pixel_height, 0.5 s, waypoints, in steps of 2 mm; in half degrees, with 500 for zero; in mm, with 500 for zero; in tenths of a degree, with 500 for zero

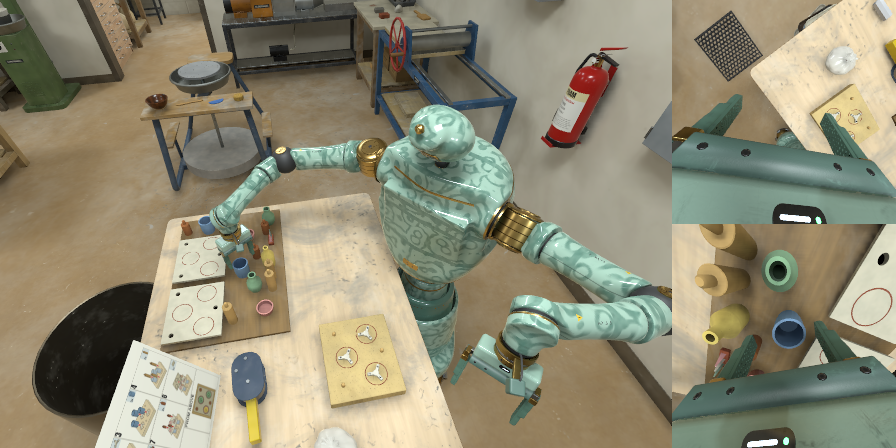R -366 976 790, 3 100 -2, -71 1 -70, 81. L 274 743 240, -22 94 -27, -79 -1 62, 110. Base. Camera 1828, -2 72 70, 100 3 0

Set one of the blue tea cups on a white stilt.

R237258420501500502500 L483396542 B500500500
